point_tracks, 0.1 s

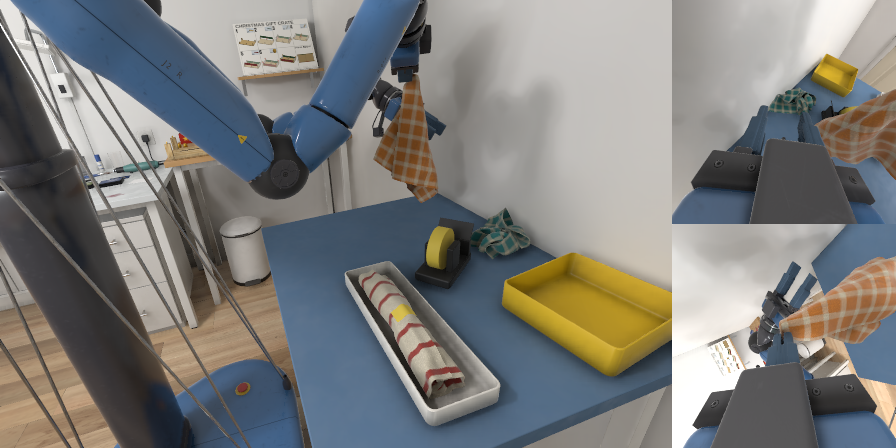R 143 -309 700, 21 16 96, -2 99 -16, 2. L 242 -230 835, 70 64 -33, -65 37 -66, 45. Base. Camera 397, -10 -90 -42
0: (403.2, 31.9, 0.584)
1: (404.0, 68.0, 0.702)
2: (404.2, 77.9, 0.698)
10: (396.4, 104.2, 0.875)
11: (427.1, 132.2, 0.814)
12: (439.3, 127.1, 0.857)
base: (0.000, 0.000, 0.000)

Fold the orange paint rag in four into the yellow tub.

0: (403.2, 31.9, 0.584)
1: (404.1, 68.5, 0.701)
2: (404.2, 77.4, 0.698)
10: (396.5, 104.3, 0.875)
11: (427.2, 132.2, 0.814)
12: (439.4, 127.1, 0.856)
